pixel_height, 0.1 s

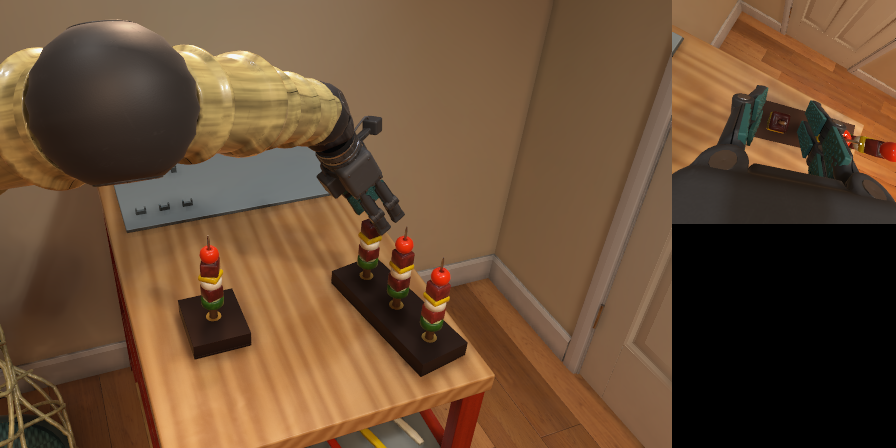R 97 635 921, 43 85 29, 55 0 -84, 52. Base. Camera 803, 3 59 81, 100 -5 0

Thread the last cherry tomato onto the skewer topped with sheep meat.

R367184208500500500500 B500500500
